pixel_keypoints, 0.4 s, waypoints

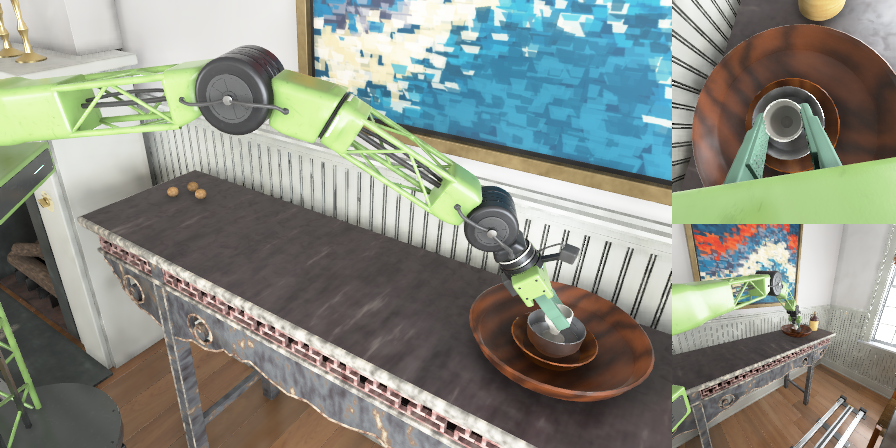R 407 170 934, 61 74 27, -20 47 -86, 39. Base. Camera 688, -1 -87 -48

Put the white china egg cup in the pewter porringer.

R687581510718638505723663514 B500500500
